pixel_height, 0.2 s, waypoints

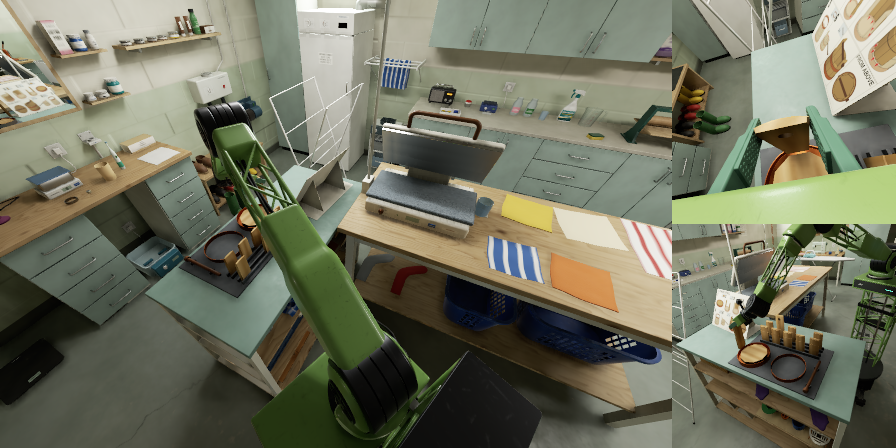R -412 737 1102, 35 60 72, 90 0 -44, 56. Base. Camera 952, 0 70 72, 100 0 0

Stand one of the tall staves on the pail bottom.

R259181202500499500490 B500500500
